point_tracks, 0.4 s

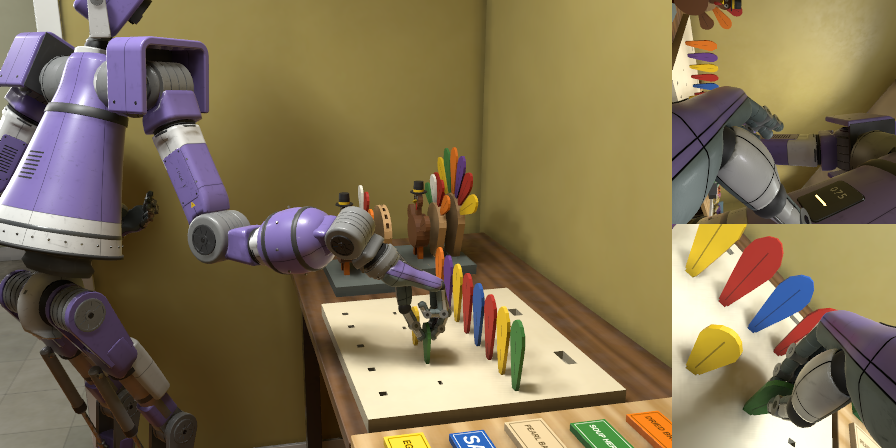R 158 185 1195, 18 98 8, 97 -19 14, 4, tips 15 35 124, 24 54 126, 6 53 126, -10 40 66. L -483 -63 1581, 1 -48 -88, -100 -2 0, 96, tips 15 12 123, 21 -106 124, 4 -106 125, -13 -107 122. Base. Camera 583, -3 -96 -27
0: (414.5, 262.4, 1.185)
1: (419.9, 331.7, 1.193)
2: (432.9, 328.8, 1.196)
3: (0.015, 0.035, 0.124)
4: (0.024, 0.054, 0.126)
5: (0.006, 0.053, 0.126)
6: (-0.010, 0.040, 0.066)
10: (136.3, 221.0, 1.686)
11: (98.4, 195.0, 1.581)
12: (149.2, 196.1, 1.581)
13: (0.015, 0.012, 0.123)
14: (0.021, -0.106, 0.124)
15: (0.004, -0.106, 0.125)
16: (-0.013, -0.107, 0.122)
base: (0.000, 0.000, 0.000)

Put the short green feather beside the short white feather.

0: (414.4, 233.7, 1.186)
1: (422.1, 303.3, 1.188)
2: (433.1, 300.9, 1.191)
3: (0.016, 0.049, 0.120)
4: (0.023, 0.049, 0.124)
5: (0.006, 0.046, 0.122)
6: (-0.010, 0.040, 0.061)
